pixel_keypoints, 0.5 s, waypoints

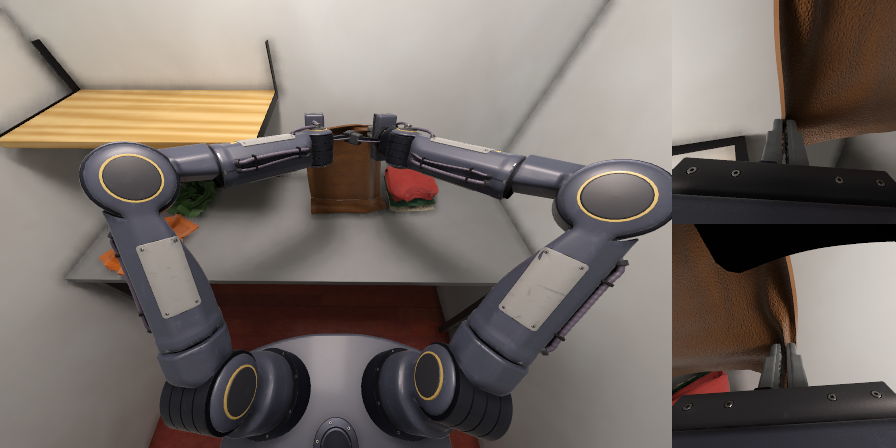R 107 -277 672, -17 -51 84, 0 -85 -52, 5. L -68 -280 673, -13 -52 85, 0 85 52, 4. Base. Head 0 52. Camera 1468, 0 -61 -79

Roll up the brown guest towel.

R552323449535326458537305448 L478321449476324458475305448 B500500500 E501499
